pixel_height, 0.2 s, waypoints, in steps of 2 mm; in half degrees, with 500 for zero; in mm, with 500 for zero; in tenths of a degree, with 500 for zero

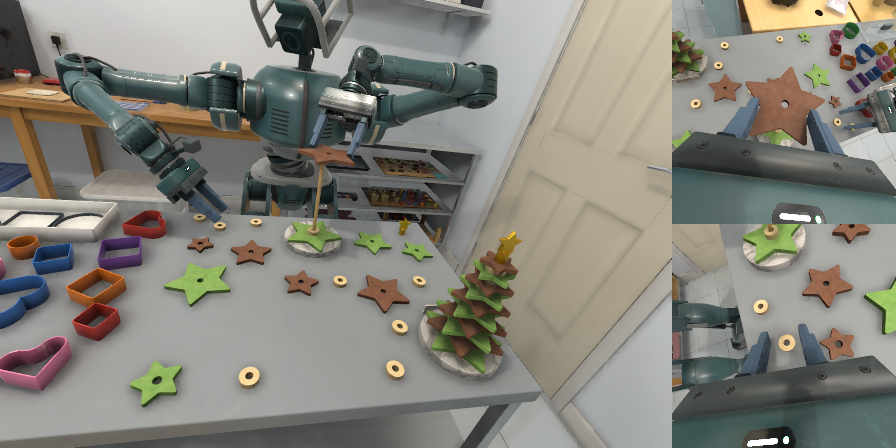R -215 359 613, 71 70 1, 1 0 -100, 40. L 20 177 610, -23 70 -68, -95 0 32, 68. Base. Camera 1205, 7 50 86, 99 -15 0

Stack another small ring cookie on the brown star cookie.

R217210423500500500500 L330146512501501500498 B500500500
